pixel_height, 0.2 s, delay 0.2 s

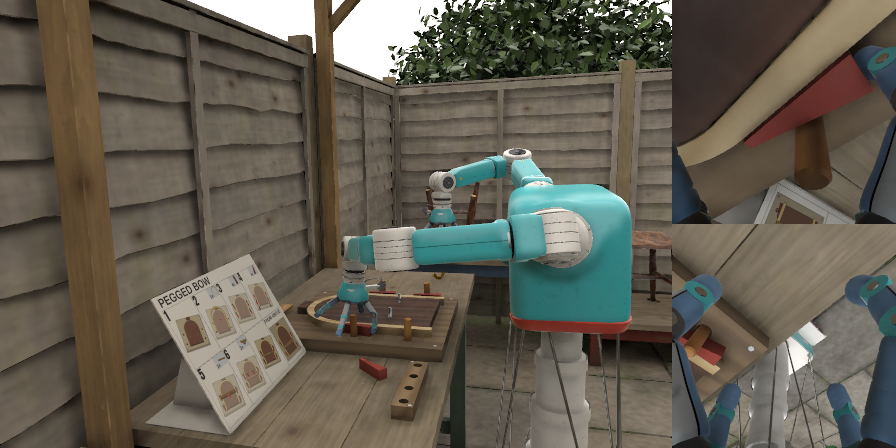R 348 368 1814, -1 100 0, 96 1 -27, 102, tips 0 -58 123, 57 0 123, 0 58 123, -58 0 123. L 21 500 1407, -10 99 3, 94 10 -33, 126, tips 0 62 121, 97 0 107, 0 -98 106, -99 0 106. Base. Camera 557, -1 15 99, 100 4 0

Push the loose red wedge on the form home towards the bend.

R441244189500500500501t500500500i500500500m500500500r500500500 L346325056501500502500t500482501i500500500m500500500r500500500 B500500500
